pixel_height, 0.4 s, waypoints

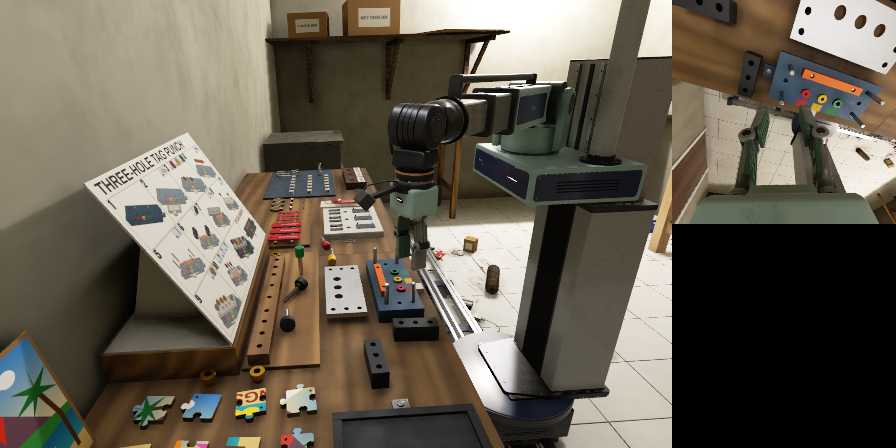R 124 317 623, 0 100 0, -39 0 92, 38. Base. Camera 443, -1 37 93, 100 3 0

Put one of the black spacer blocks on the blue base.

R415305063500546500500 B500500500
